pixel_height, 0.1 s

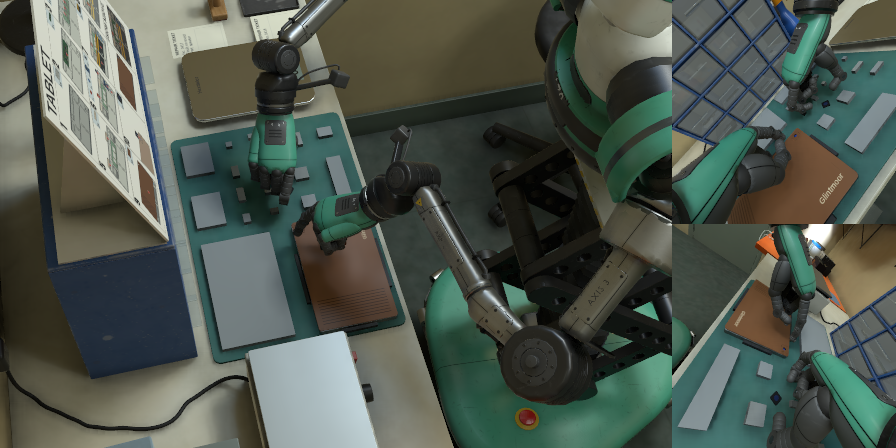R -67 1353 1033, 1 100 -1, -3 -1 -100, 27, tips 16 18 107, 16 76 108, 7 44 74, -10 40 66, -22 39 60. L 17 1334 908, -2 100 0, 100 2 -8, 0, tips 32 -78 95, 29 -110 122, 5 -41 64, -10 -38 59, -22 -37 55. Base. Camera 1370, 1 82 58, 100 -1 0

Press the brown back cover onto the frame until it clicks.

R285185018t500500500i500499500m500500500r500500501l500500500 L354253043500509493500t500500500i500500500m500500500r500501500l501500500 B500500500
